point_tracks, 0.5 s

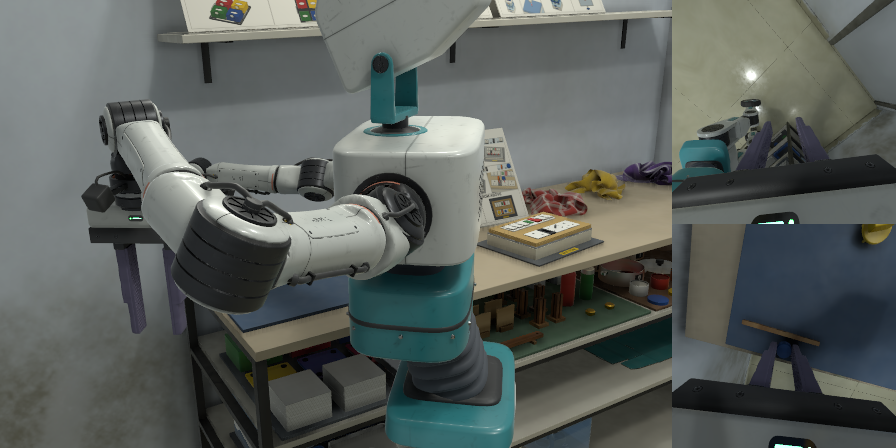R -323 121 1648, 4 95 31, 58 23 -78, 27. L -234 129 859, 4 95 31, -99 -1 13, 44. Base. Camera 634, -4 -95 -31
0: (202.4, 225.6, 1.611)
1: (203.1, 268.1, 1.666)
2: (211.1, 273.4, 1.630)
10: (146.1, 235.3, 0.822)
11: (134.6, 320.6, 0.864)
12: (181.2, 321.9, 0.855)
base: (0.000, 0.000, 0.000)

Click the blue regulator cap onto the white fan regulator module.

0: (201.9, 209.7, 1.599)
1: (204.9, 254.4, 1.644)
2: (208.3, 256.5, 1.629)
